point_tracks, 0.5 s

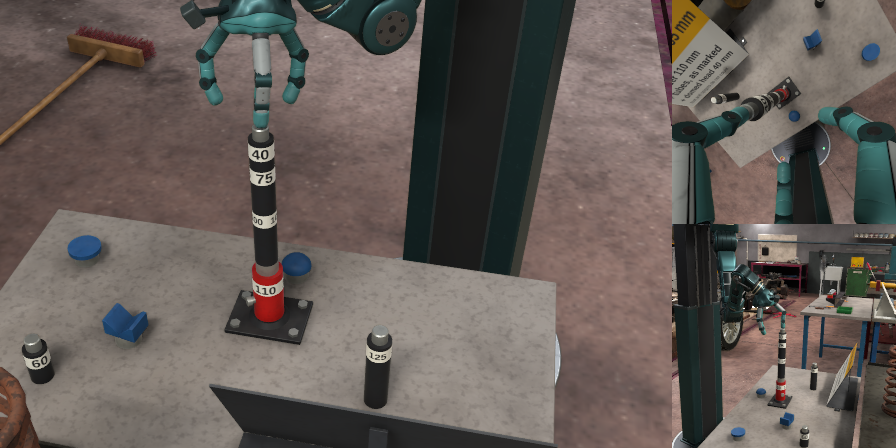R -101 -155 1098, -5 88 46, -20 -46 86, 91, tips 0 -54 152, 46 27 152, -47 27 152. Base. Camera 924, 2 -77 -64
0: (255.6, 3.9, 1.042)
1: (260.1, 115.4, 1.050)
2: (249.5, 85.1, 1.146)
3: (0.000, -0.054, 0.152)
4: (0.046, 0.027, 0.152)
5: (-0.047, 0.027, 0.152)
base: (0.000, 0.000, 0.000)

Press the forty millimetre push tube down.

0: (260.7, 19.6, 1.066)
1: (265.4, 126.4, 1.066)
2: (252.3, 104.5, 1.157)
3: (0.000, -0.047, 0.153)
4: (0.048, 0.028, 0.152)
5: (-0.049, 0.028, 0.152)
base: (0.000, 0.000, -0.001)
